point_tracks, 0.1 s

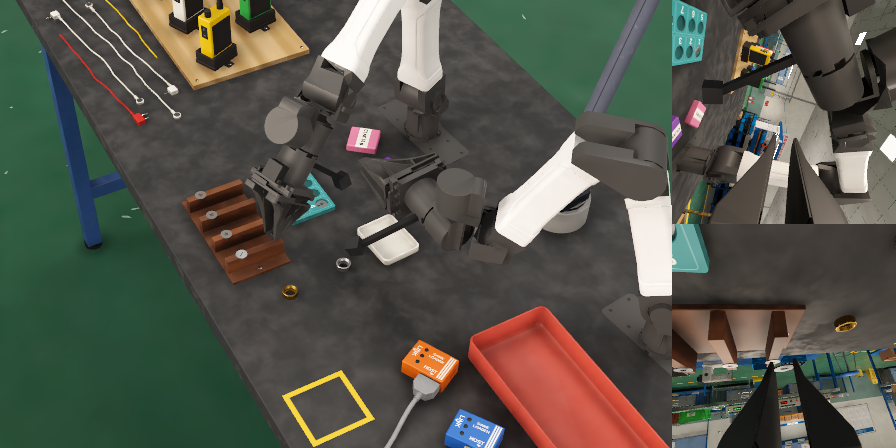R -99 10 1802, -47 86 18, 73 50 -46, 18. L 46 -88 1742, -48 -65 59, -9 -63 -77, 16. Camera 2207, 1 -70 -71
0: (308.6, 164.3, 1.781)
1: (265.3, 223.4, 1.811)
2: (282.0, 235.3, 1.794)
10: (404.8, 216.4, 1.671)
11: (364.0, 158.7, 1.728)
12: (365.5, 174.3, 1.755)

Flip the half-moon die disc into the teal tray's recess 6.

0: (310.3, 149.5, 1.771)
1: (268.7, 212.3, 1.792)
2: (287.2, 222.5, 1.778)
10: (404.8, 216.3, 1.671)
11: (364.0, 158.7, 1.728)
12: (365.5, 174.2, 1.755)
